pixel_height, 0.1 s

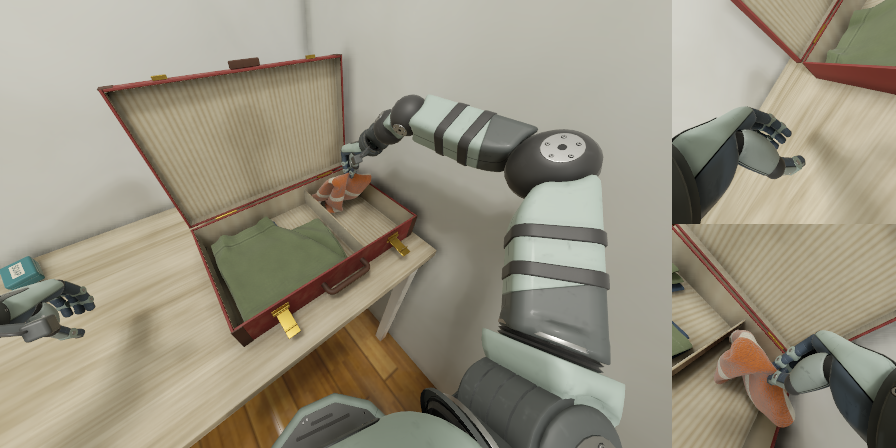R 37 367 564, -6 100 7, -59 -9 80, 2, tips 11 28 105, 19 42 105, 3 43 107, -11 38 102. L -406 363 139, 0 100 0, 42 0 -91, 30, tips 13 -18 104, 18 -61 105, 3 -61 105, -11 -61 103. Base. Head -20 46. Camera 527, 0 72 70, 100 0 0

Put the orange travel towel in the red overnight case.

R352179147495500496498t506541476i495475485m501485491r500500500 L080318164t500500500i500500500m500500500r500500500
